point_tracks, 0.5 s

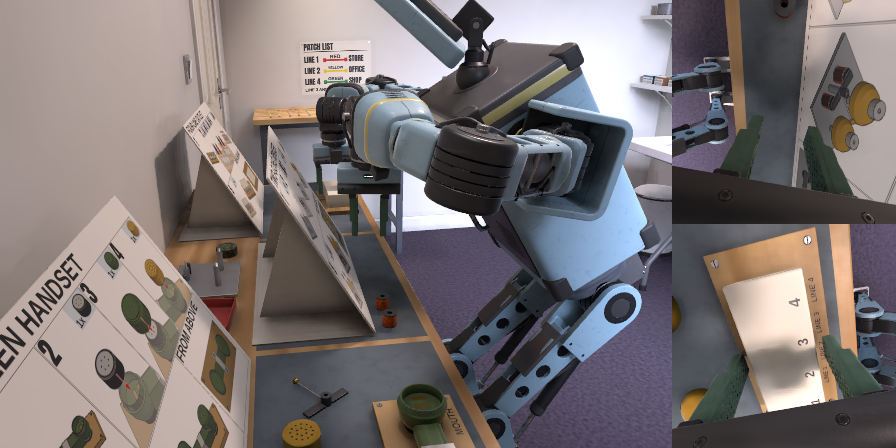R -1 -97 1477, 4 94 34, 99 -7 10, 71. L 61 9 1009, 2 94 35, -100 -1 7, 40. Base. Camera 460, -3 -94 -34
0: (333.1, 143.2, 1.437)
1: (318.0, 188.3, 1.473)
2: (351.4, 186.0, 1.482)
10: (368.1, 164.4, 0.968)
11: (351.6, 227.5, 1.011)
12: (384.1, 227.8, 1.007)
base: (0.000, 0.000, 0.000)

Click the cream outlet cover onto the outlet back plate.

0: (330.9, 113.3, 1.477)
1: (314.4, 157.9, 1.512)
2: (350.6, 155.7, 1.522)
10: (368.0, 164.4, 0.968)
11: (351.6, 227.5, 1.011)
12: (384.1, 227.8, 1.007)
